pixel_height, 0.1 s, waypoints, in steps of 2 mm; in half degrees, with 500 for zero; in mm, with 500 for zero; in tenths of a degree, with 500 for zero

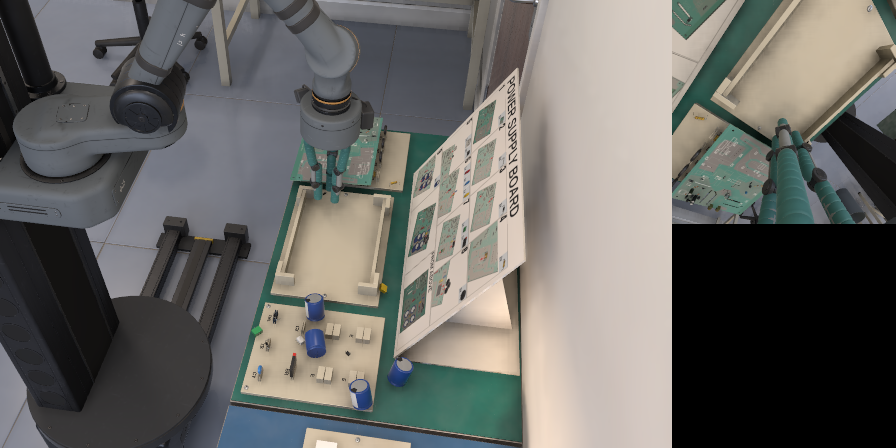R -14 933 951, -3 100 0, -24 -1 -97, 20. Base. Camera 1775, 0 73 68, 100 0 0

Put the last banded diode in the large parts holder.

R325186432500500499499 B500500500
